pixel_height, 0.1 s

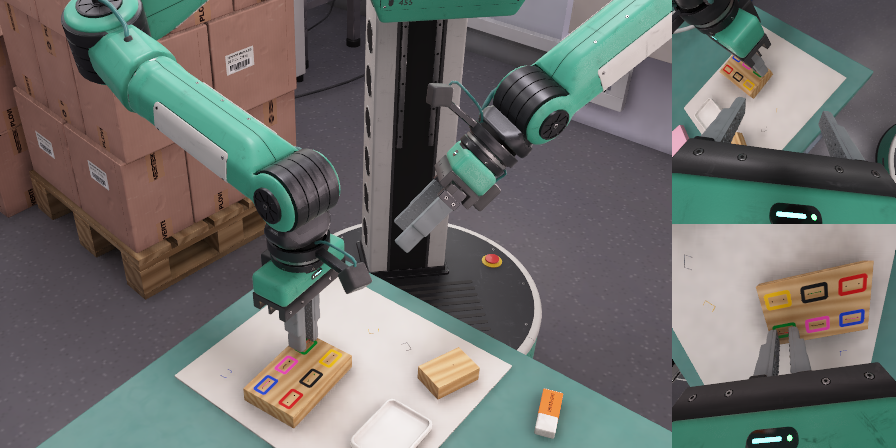R -41 717 730, 1 100 -1, -60 0 -80, 12. L 85 629 820, -69 68 -25, 6 39 92, 88. Camera 751, 0 60 80, 100 0 0

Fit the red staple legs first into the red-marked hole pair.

R302334033500500500498 L395241110503484511500
